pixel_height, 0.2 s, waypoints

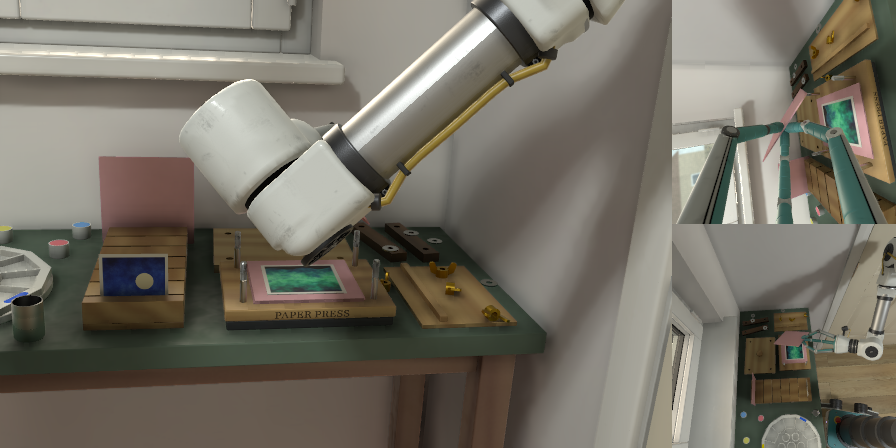R -13 210 831, 17 32 93, -56 81 -17, 0, tips 0 -6 200, 5 4 199, -5 4 200. Base. Camera 380, 2 30 95, 100 -5 0

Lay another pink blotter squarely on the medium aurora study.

R314211137493444448499t500508497i492494497m508494497 B500500500
